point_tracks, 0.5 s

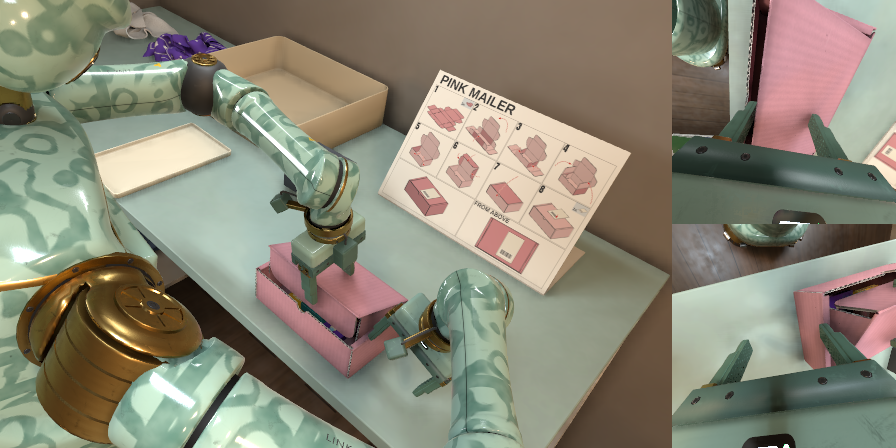R 95 206 841, -36 52 77, -62 -75 21, 94. L -10 91 895, 1 70 71, 71 -50 49, 73. Base. Camera 733, 10 -78 -62
0: (437.8, 329.6, 0.748)
1: (422.7, 390.3, 0.829)
2: (373.5, 329.4, 0.853)
10: (327.8, 227.9, 0.809)
11: (349.2, 264.4, 0.917)
12: (307.9, 296.4, 0.872)
base: (0.000, 0.000, 0.000)

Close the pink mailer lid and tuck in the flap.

0: (433.7, 332.3, 0.756)
1: (422.1, 394.7, 0.833)
2: (371.9, 335.9, 0.861)
10: (328.0, 231.9, 0.815)
11: (345.5, 272.7, 0.923)
12: (297.9, 304.4, 0.862)
